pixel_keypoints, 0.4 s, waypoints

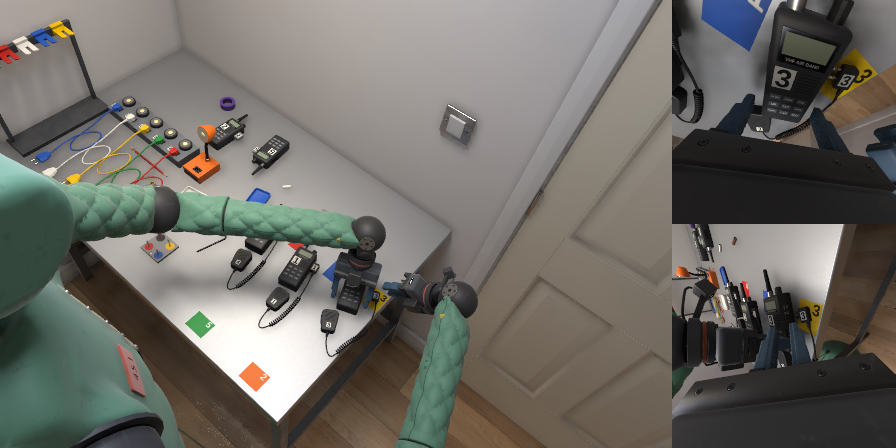R 139 167 1354, -66 -3 75, 57 63 53, 17. L 37 193 1380, -18 81 55, 95 29 -11, 78. Base. Camera 1256, 9 -59 -80

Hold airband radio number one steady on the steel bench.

R578596497537580495546595498 L512541471523602478485581481 B500501500
